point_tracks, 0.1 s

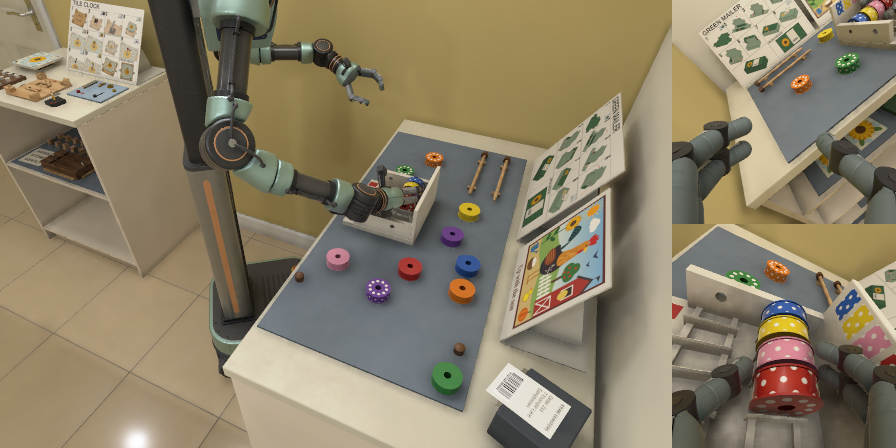R 187 -75 1187, 57 -11 81, 81 -10 -58, 54, tips 0 -36 145, 12 34 146, -12 37 147. L 124 -439 1477, 73 66 -19, -67 74 -3, 55, tips 0 37 145, 12 -35 146, -12 -36 147. Base. Camera 782, 0 -76 -66
0: (382.8, 198.2, 1.090)
1: (392.1, 197.0, 1.209)
2: (416.9, 193.4, 1.166)
3: (0.000, -0.036, 0.145)
4: (0.012, 0.034, 0.146)
5: (-0.012, 0.037, 0.147)
10: (345.7, 71.4, 1.500)
11: (364.4, 100.6, 1.476)
12: (379.5, 84.2, 1.478)
13: (0.000, 0.037, 0.145)
14: (0.012, -0.035, 0.146)
15: (-0.012, -0.036, 0.147)
base: (0.000, 0.000, 0.000)

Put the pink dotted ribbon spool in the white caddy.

0: (382.6, 195.7, 1.086)
1: (391.5, 194.9, 1.206)
2: (417.2, 191.0, 1.161)
3: (0.000, -0.037, 0.145)
4: (0.012, 0.035, 0.147)
5: (-0.012, 0.038, 0.147)
10: (345.8, 71.4, 1.500)
11: (364.5, 100.6, 1.476)
12: (379.5, 84.3, 1.478)
13: (0.000, 0.036, 0.145)
